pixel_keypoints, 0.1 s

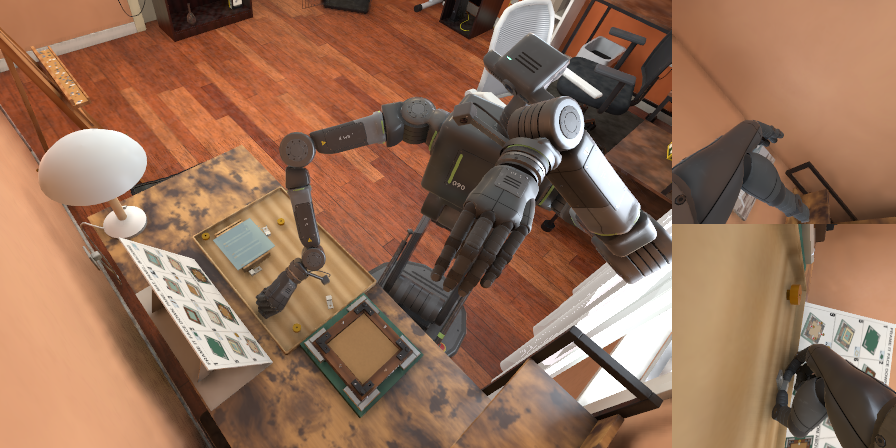R -228 236 1215, -82 26 51, -12 79 -60, 4, tips 18 32 106, 19 59 108, 6 43 67, -10 41 60, -21 40 54. L 147 48 520, -40 85 34, 40 -17 90, 96, tips 15 12 123, 21 -106 124, 4 -106 125, -13 -107 122, -28 -104 102. Base. Camera 1145, 8 -59 -81

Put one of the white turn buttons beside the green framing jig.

R454606500424613498422620503t500502499i501496498m500500500r500500500l500500500 L663430500619540496606574504i498500500m500524497r500516501l500505502 B500500500
